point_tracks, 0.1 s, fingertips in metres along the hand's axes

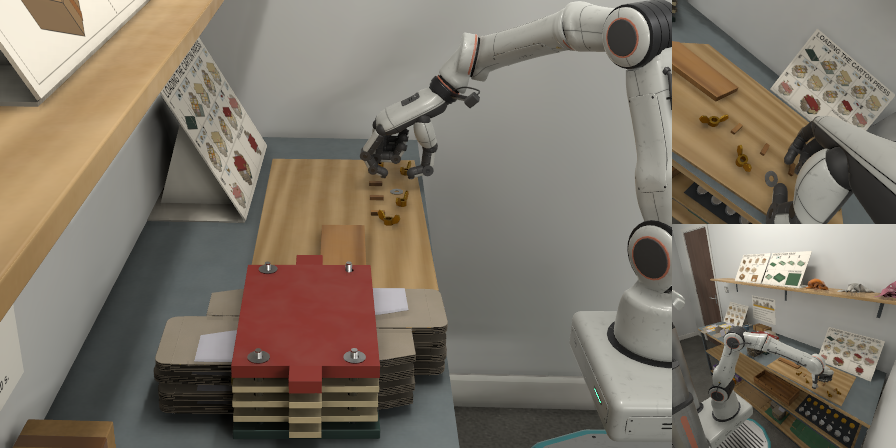R 126 -94 1918, -6 91 42, -100 -4 -4, 21, tips 24 37 154, 24 96 157, 9 62 106, -14 57 94, -30 55 85. Base. Camera 759, 1 -91 -42
0: (401.1, 122.1, 1.867)
1: (405.7, 177.8, 1.918)
2: (386.1, 176.9, 1.917)
3 thumb: (0.024, 0.037, 0.154)
4 index: (0.024, 0.096, 0.157)
5 middle: (0.009, 0.062, 0.106)
6 ring: (-0.014, 0.057, 0.094)
7 little: (-0.030, 0.055, 0.085)
base: (0.000, 0.000, 0.000)

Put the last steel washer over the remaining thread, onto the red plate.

0: (400.4, 127.5, 1.870)
1: (405.1, 183.0, 1.921)
2: (385.6, 182.1, 1.919)
3 thumb: (0.025, 0.037, 0.154)
4 index: (0.024, 0.096, 0.156)
